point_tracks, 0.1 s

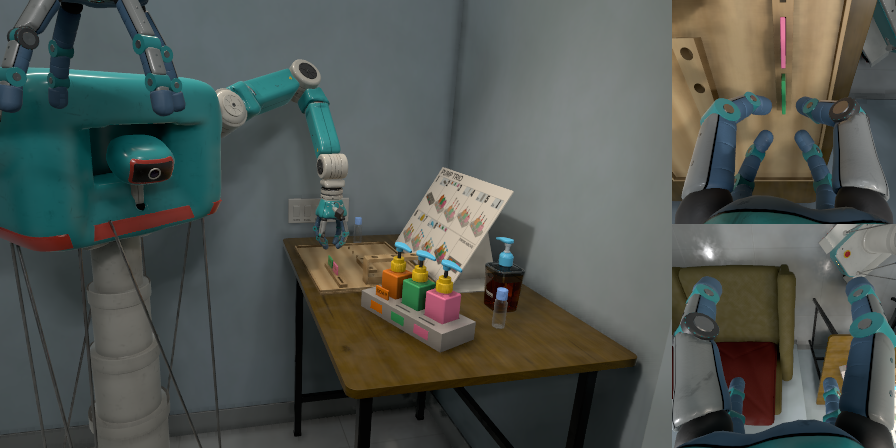R -193 -105 396, -3 97 26, 54 -20 82, 126, tips 0 -73 123, 72 0 123, 0 72 123, -72 0 123. L -15 53 1318, -3 96 26, -51 21 -83, 35, tips 0 24 123, 24 0 123, 0 -24 123, -24 0 123. Base. Camera 1222, 3 -97 -26
0: (90.0, -63.2, 0.366)
1: (8.2, 95.4, 0.336)
2: (175.2, 98.8, 0.456)
3: (0.000, -0.073, 0.123)
4: (0.072, 0.000, 0.123)
5: (0.000, 0.072, 0.123)
6: (-0.072, 0.000, 0.123)
10: (330.6, 199.8, 1.286)
11: (324.3, 244.3, 1.295)
12: (334.6, 239.5, 1.341)
13: (0.000, 0.024, 0.123)
14: (0.024, 0.000, 0.123)
15: (0.000, -0.024, 0.123)
16: (-0.024, 0.000, 0.123)
base: (0.000, 0.000, 0.000)

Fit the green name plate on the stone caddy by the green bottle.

0: (90.2, -63.1, 0.366)
1: (8.3, 95.6, 0.336)
2: (175.3, 98.9, 0.456)
10: (331.0, 206.8, 1.288)
11: (326.9, 250.1, 1.306)
12: (332.7, 247.2, 1.333)
13: (0.000, 0.011, 0.123)
14: (0.012, 0.000, 0.123)
15: (0.000, -0.012, 0.123)
16: (-0.012, 0.000, 0.123)
